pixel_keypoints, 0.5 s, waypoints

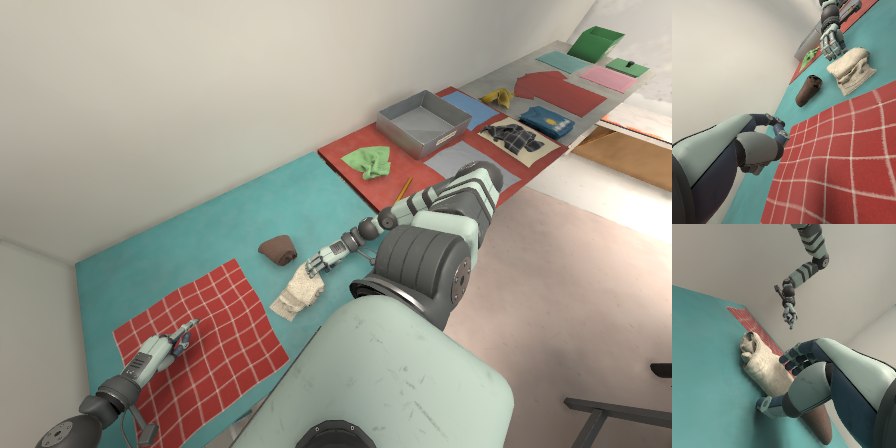R -50 147 685, -52 68 52, -69 4 -73, 54, tips 13 6 104, 18 72 105, 3 72 105, -10 73 102. L -356 280 525, 7 22 97, -21 96 -20, 0, tips 27 -66 79, 24 -92 102, 5 -34 53, -8 -32 49. Base. Head -52 58. Camera 1491, 0 -53 -85

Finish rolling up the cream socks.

R492540474492566503470580516t500499500i500500500m500500500r500500500 L301706499346686498350668501t500500500i500501501m500500500r500500500 B500500500
